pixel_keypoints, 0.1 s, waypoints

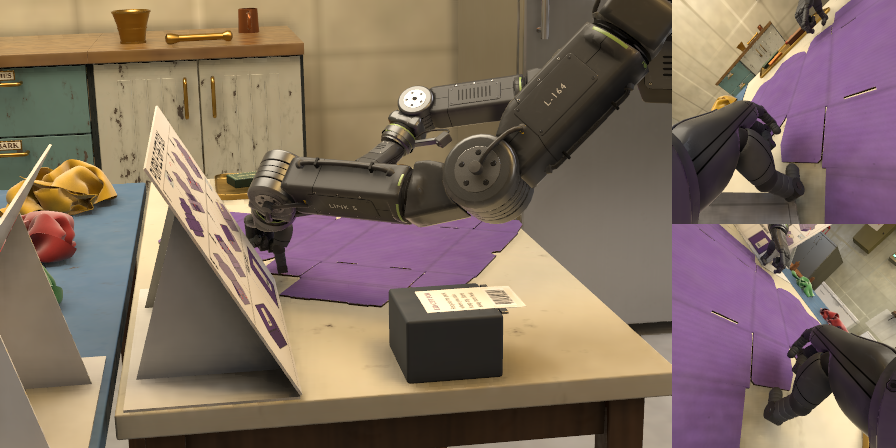R 67 -34 1991, -12 99 11, -74 -1 -68, 28, tips 13 11 91, 13 68 91, 5 36 63, -9 34 55, -18 32 50. L -85 58 1660, -1 89 45, 20 44 -87, 29, tips 13 -11 91, 13 -67 91, 5 -37 63, -8 -33 55, -18 -33 50. Base. Camera 497, -3 -97 -26

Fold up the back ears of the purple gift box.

R545373500547474501526473500t500500499i500500501m500500500r500500500l500500500 L441453501445573502439551500t500500500i500500500m500501500r500499501l500500500 B501500500
